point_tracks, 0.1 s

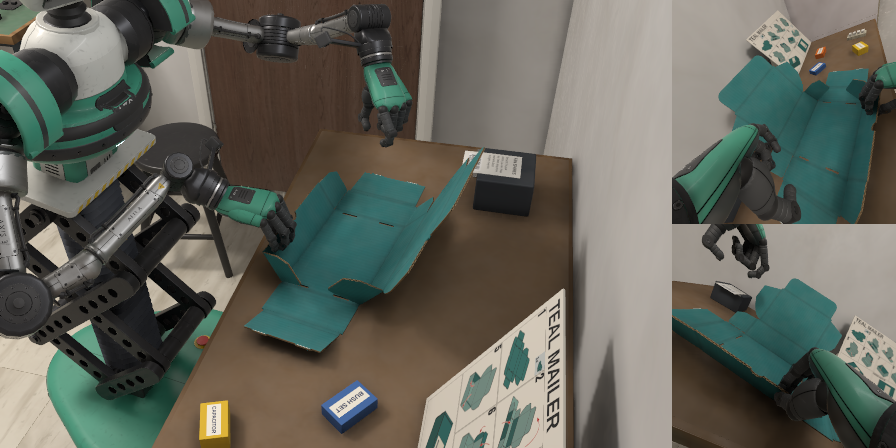R -95 21 1268, 42 69 59, 87 -14 -47, 0, tips 15 41 124, 17 53 124, 5 52 125, -12 51 120, -27 49 109. L 73 -160 1318, -10 81 58, -44 -56 70, 32, tips 16 -15 108, 16 -79 109, 6 -43 74, -10 -40 66, -22 -39 60. Base. Camera 861, -2 -78 -63
0: (249.8, 186.9, 1.198)
1: (277.9, 235.1, 1.273)
2: (287.1, 233.7, 1.264)
3: (0.015, 0.041, 0.124)
4: (0.017, 0.053, 0.124)
5: (0.005, 0.052, 0.125)
6: (-0.012, 0.051, 0.120)
7: (-0.027, 0.049, 0.109)
10: (382.8, 79.2, 1.249)
11: (367.2, 131.7, 1.336)
12: (380.3, 144.7, 1.300)
13: (0.016, -0.015, 0.108)
14: (0.016, -0.079, 0.109)
15: (0.006, -0.043, 0.074)
16: (-0.010, -0.040, 0.066)
17: (-0.022, -0.039, 0.060)
base: (0.000, 0.000, 0.000)

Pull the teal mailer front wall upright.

0: (251.1, 187.0, 1.200)
1: (278.8, 235.3, 1.275)
2: (288.0, 233.9, 1.265)
3: (0.020, 0.072, 0.107)
4: (0.020, 0.036, 0.117)
5: (0.005, 0.043, 0.120)
6: (-0.012, 0.049, 0.119)
10: (383.8, 79.1, 1.251)
11: (368.1, 131.5, 1.339)
12: (381.1, 144.5, 1.303)
14: (0.016, -0.080, 0.109)
17: (-0.021, -0.039, 0.060)
base: (0.004, -0.026, 0.035)
